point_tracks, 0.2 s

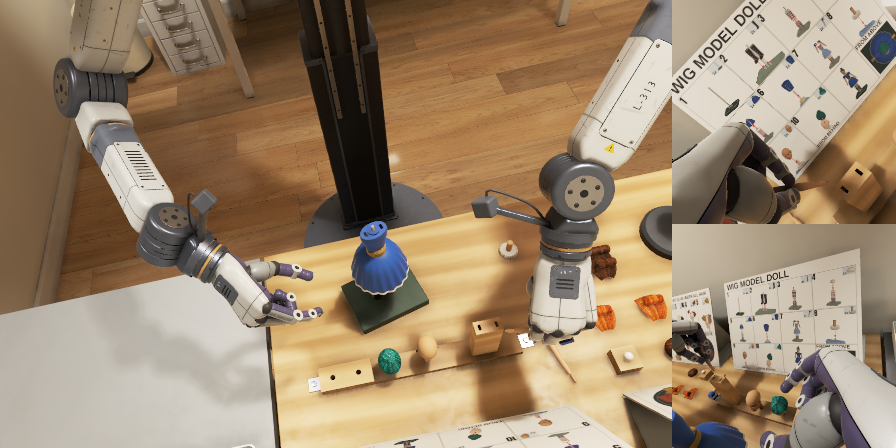R -39 103 752, 87 8 48, 25 78 -57, 29, tips 15 16 124, 15 77 125, 6 44 74, -10 40 66, -21 40 59. L 279 148 716, 13 55 82, 15 -83 53, 0, tips 15 -36 124, 17 -53 126, 7 -45 63, -10 -43 56, -22 -42 51. Base. Camera 861, -15 -55 -82
0: (229.2, 292.1, 0.694)
1: (304.8, 279.0, 0.766)
2: (312.1, 307.7, 0.738)
3: (0.015, 0.016, 0.124)
4: (0.015, 0.077, 0.125)
5: (0.006, 0.044, 0.074)
6: (-0.010, 0.040, 0.066)
7: (-0.021, 0.040, 0.059)
10: (553.0, 290.1, 0.617)
11: (533.5, 321.5, 0.721)
12: (534.3, 334.9, 0.711)
13: (0.015, -0.036, 0.124)
14: (0.017, -0.053, 0.126)
15: (0.007, -0.045, 0.063)
16: (-0.010, -0.043, 0.056)
17: (-0.022, -0.042, 0.051)
base: (0.000, 0.000, 0.000)

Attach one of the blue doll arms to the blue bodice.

0: (229.1, 292.2, 0.694)
1: (304.7, 279.2, 0.766)
2: (311.9, 307.6, 0.738)
3: (0.016, 0.016, 0.124)
5: (0.006, 0.044, 0.073)
10: (523.1, 269.9, 0.620)
11: (520.8, 304.3, 0.720)
12: (519.3, 317.4, 0.710)
13: (0.017, -0.047, 0.120)
14: (0.018, -0.041, 0.121)
15: (0.007, -0.045, 0.062)
16: (-0.011, -0.043, 0.055)
17: (-0.021, -0.041, 0.051)
